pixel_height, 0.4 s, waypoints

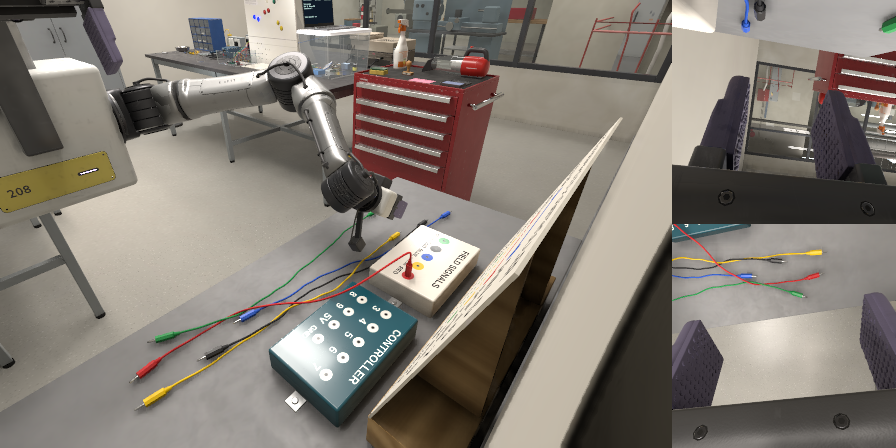R -272 51 356, 31 91 -28, -67 0 -74, 94. L 119 387 659, 58 57 59, -72 0 70, 44. Camera 481, 0 55 83, 100 0 0

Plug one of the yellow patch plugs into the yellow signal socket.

R049063429 L391215066505507493500
